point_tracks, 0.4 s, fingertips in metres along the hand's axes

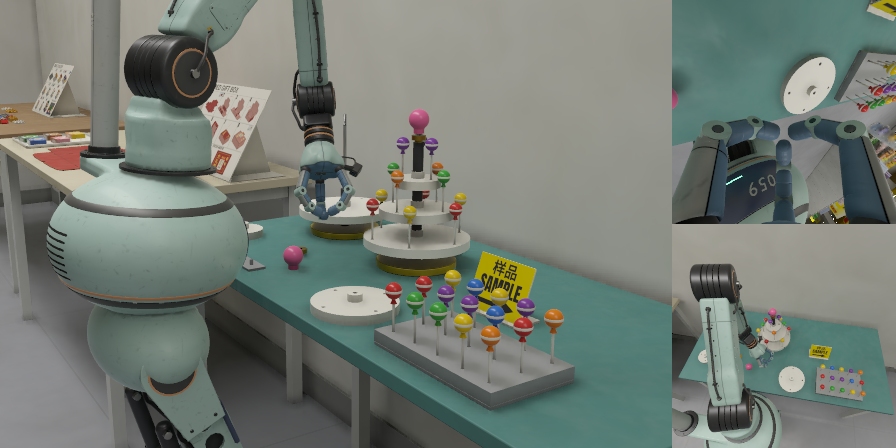R -21 -14 1542, 8 94 -32, 12 -33 -94, 12, tips 0 -14 133, 12 7 132, -12 7 133. Base. Camera 499, 0 -97 -24
0: (319.7, 158.5, 1.581)
1: (323.3, 218.4, 1.557)
2: (325.1, 212.8, 1.527)
3 thumb: (0.000, -0.014, 0.133)
4 index: (0.012, 0.007, 0.132)
5 middle: (-0.012, 0.007, 0.133)
base: (0.000, 0.000, 0.000)

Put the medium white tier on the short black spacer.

0: (347.3, 181.3, 1.492)
1: (343.5, 245.0, 1.466)
2: (341.5, 239.3, 1.436)
4 index: (0.012, 0.007, 0.133)
